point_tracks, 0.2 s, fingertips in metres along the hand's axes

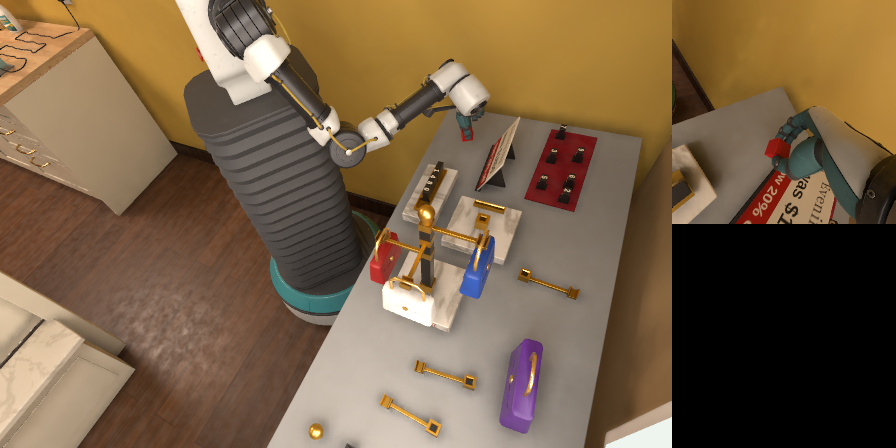R 376 -267 1151, 35 58 73, 7 -80 60, 21, tips 15 28 124, 25 63 126, 6 65 125, -10 41 58, -22 41 52. Base. Camera 930, -19 -58 -79
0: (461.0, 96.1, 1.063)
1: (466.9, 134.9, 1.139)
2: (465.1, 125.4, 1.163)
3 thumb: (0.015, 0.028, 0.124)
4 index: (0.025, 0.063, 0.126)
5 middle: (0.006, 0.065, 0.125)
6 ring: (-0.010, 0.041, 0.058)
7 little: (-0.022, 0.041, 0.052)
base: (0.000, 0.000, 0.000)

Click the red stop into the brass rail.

0: (459.0, 96.4, 1.051)
1: (463.8, 135.4, 1.128)
2: (464.4, 129.3, 1.143)
3 thumb: (0.017, 0.044, 0.120)
4 index: (0.023, 0.054, 0.123)
5 middle: (0.006, 0.059, 0.122)
6 ring: (-0.010, 0.041, 0.057)
7 little: (-0.021, 0.041, 0.052)
